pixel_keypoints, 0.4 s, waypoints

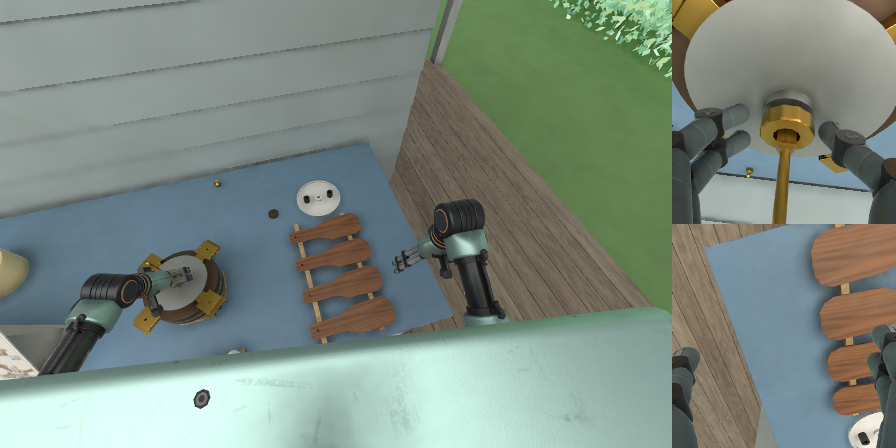R 237 106 714, 0 50 86, -99 9 -5, 126, tips 0 -75 146, 12 74 147, -12 74 147. L -475 161 769, -8 11 99, -95 31 -11, 52, tips 0 35 145, 12 -34 146, -12 -34 147. Base. Camera 917, 0 -50 -87

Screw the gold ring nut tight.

R601528499 L328574518328598486347562517t500500500i500500500m500500500 B500500500
